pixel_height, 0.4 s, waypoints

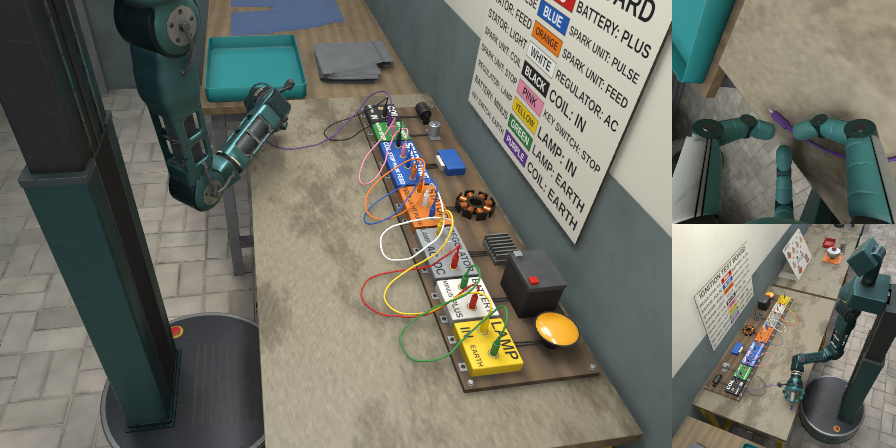R -188 727 1269, -17 83 53, 25 56 -79, 24, tips 0 -20 137, 17 10 137, -18 10 137. Base. Camera 755, 2 65 76, 100 -3 0

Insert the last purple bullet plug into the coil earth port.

R259130003500501500501t500499500i501501500m499500499
